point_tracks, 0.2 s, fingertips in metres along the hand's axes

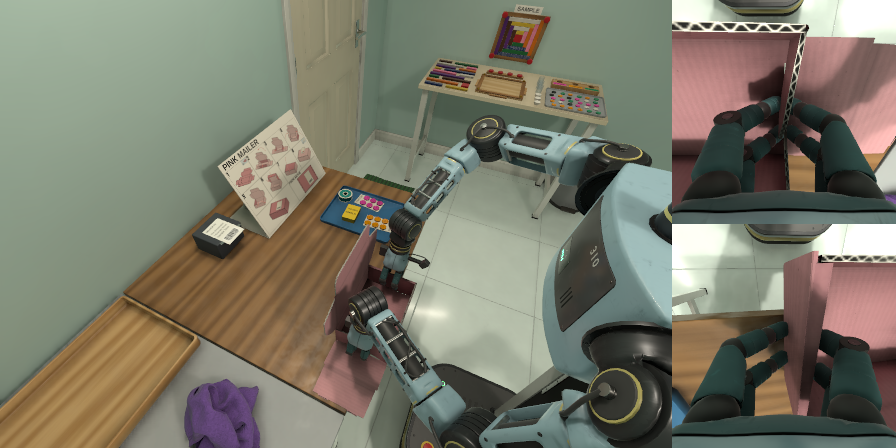R 171 175 1004, -7 79 61, -43 53 -73, 3, tips 18 -1 126, 19 18 128, -19 18 128, -19 -1 127. L 68 330 871, -1 69 72, -44 65 -62, 0, tips 19 4 130, 19 -8 130, -19 -4 130, -19 8 130. Base. Camera 1636, 0 -69 -72
0: (397.3, 251.2, 0.930)
1: (391.4, 277.3, 1.012)
2: (389.1, 282.2, 0.996)
3 thumb: (0.018, -0.001, 0.126)
4 index: (0.019, 0.018, 0.128)
5 middle: (-0.019, 0.018, 0.128)
6 ring: (-0.019, -0.001, 0.127)
10: (363.6, 325.4, 0.784)
11: (359.1, 349.4, 0.865)
12: (362.0, 342.8, 0.877)
13 thumb: (0.019, 0.004, 0.130)
14 index: (0.019, -0.008, 0.130)
15 middle: (-0.019, -0.004, 0.130)
16 ring: (-0.019, 0.008, 0.130)
base: (0.000, 0.000, 0.000)

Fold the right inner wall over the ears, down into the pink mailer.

0: (394.0, 257.7, 0.912)
1: (390.8, 277.5, 1.009)
2: (388.6, 282.6, 0.997)
3 thumb: (0.018, 0.014, 0.117)
4 index: (0.019, -0.008, 0.115)
5 middle: (-0.019, -0.008, 0.115)
6 ring: (-0.019, 0.025, 0.106)
10: (363.7, 326.0, 0.786)
11: (359.2, 349.9, 0.867)
12: (362.1, 343.3, 0.880)
13 thumb: (0.019, -0.019, 0.115)
14 index: (0.018, 0.028, 0.101)
15 middle: (-0.019, 0.032, 0.101)
16 ring: (-0.020, -0.028, 0.102)
